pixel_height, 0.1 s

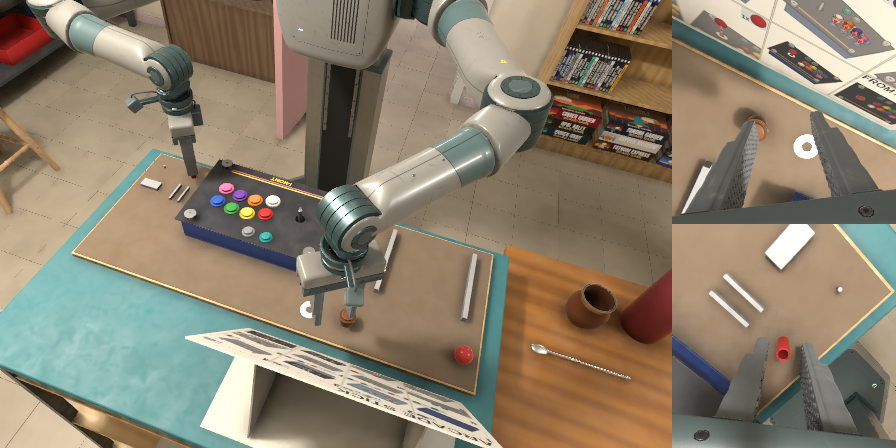R -287 771 797, 0 100 0, -30 0 95, 30. L 54 714 385, 0 100 -1, -96 0 -29, 52. Base. Camera 825, 6 77 63, 100 -8 0

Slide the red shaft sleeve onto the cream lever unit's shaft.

R191166046500500500500 L333311111 B500500500
